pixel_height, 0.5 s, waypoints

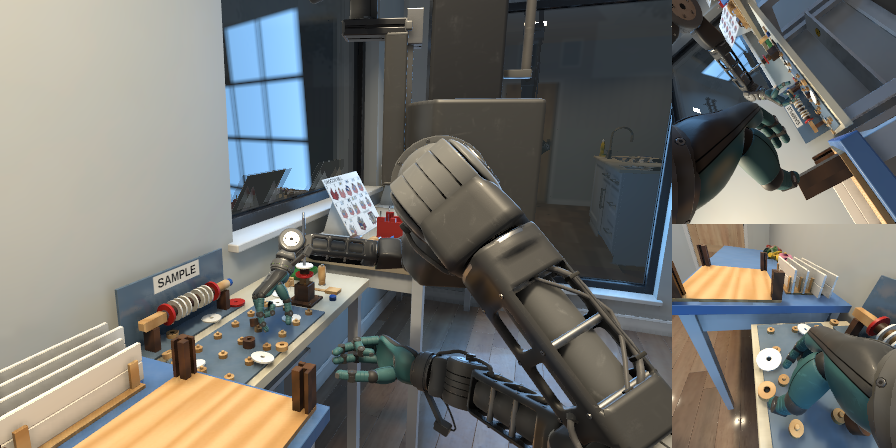R -150 496 1064, 25 91 -33, -81 1 -59, 31, tips 15 15 124, 15 79 125, 6 43 74, -10 40 66. L 11 428 745, -100 2 -8, 8 1 -100, 45, tips 15 -17 124, 24 -77 126, 7 -77 125, -10 -40 66. Base. Camera 557, 0 22 98, 100 0 0

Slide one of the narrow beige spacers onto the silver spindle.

R280342016500500501501t500500500i500500500m500500500r500500500 L341364129500500500501t500500500i500500500m500500500r500500500 B500500500
